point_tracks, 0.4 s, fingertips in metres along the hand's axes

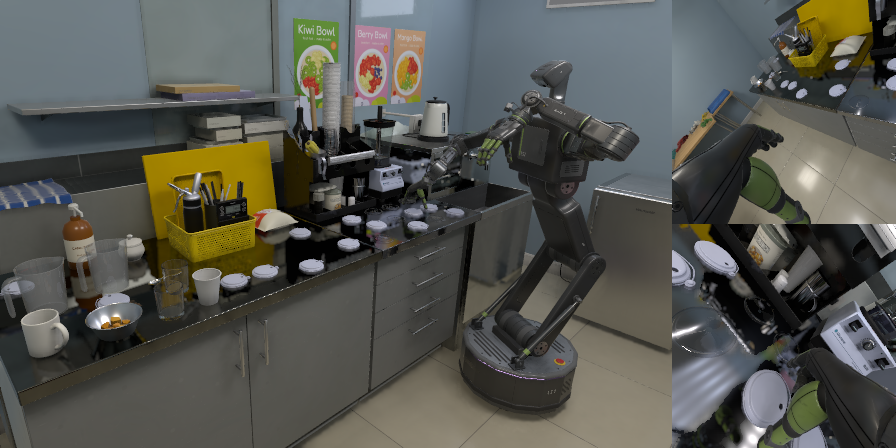R 386 -94 2276, 4 90 44, -84 -20 50, 72, tips 15 -12 123, 15 106 124, 6 44 74, -10 40 66, -21 39 60. L 545 -218 1591, -2 94 34, 96 -7 26, 96, tips 15 12 123, 21 -106 124, 4 -106 125, -13 -107 122, -28 -104 102. Base. Camera 707, 2 -94 -33
0: (414.4, 181.0, 2.223)
1: (422.4, 205.6, 2.253)
2: (405.0, 202.2, 2.299)
3 thumb: (0.015, -0.012, 0.123)
4 index: (0.015, 0.106, 0.124)
5 middle: (0.006, 0.044, 0.074)
6 ring: (-0.010, 0.040, 0.066)
7 little: (-0.021, 0.039, 0.060)
10: (498.5, 124.2, 1.550)
11: (508.4, 159.0, 1.606)
12: (478.9, 160.3, 1.576)
13 thumb: (0.015, 0.012, 0.123)
14 index: (0.021, -0.106, 0.124)
15 middle: (0.004, -0.106, 0.125)
16 ring: (-0.013, -0.107, 0.122)
17 little: (-0.028, -0.104, 0.102)
base: (0.000, 0.000, 0.000)

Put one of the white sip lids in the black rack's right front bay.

0: (413.9, 185.6, 2.231)
1: (421.7, 210.1, 2.262)
2: (404.3, 206.7, 2.306)
4 index: (0.016, 0.106, 0.124)
